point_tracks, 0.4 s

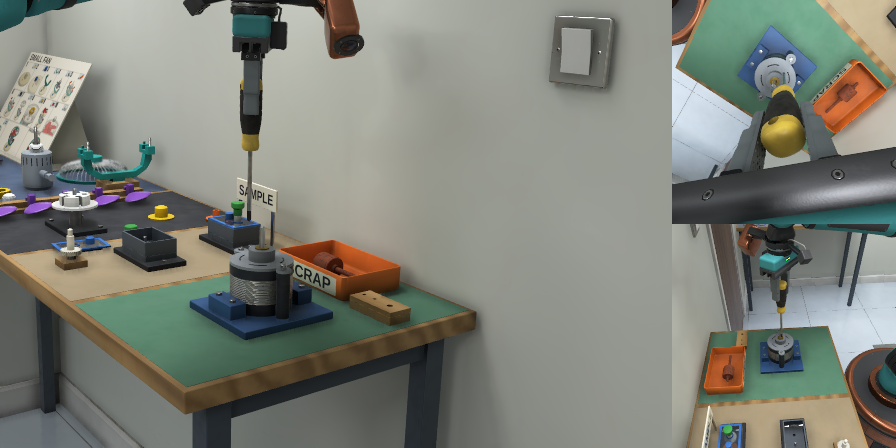R -116 -166 1191, -4 97 25, -1 -25 97, 33. Camera 442, 4 -97 -25
0: (253.2, 14.3, 1.161)
1: (250.0, 105.4, 1.165)
2: (253.2, 101.1, 1.217)

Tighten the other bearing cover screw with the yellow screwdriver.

0: (262.9, 5.7, 1.137)
1: (274.8, 98.1, 1.156)
2: (249.0, 95.3, 1.178)
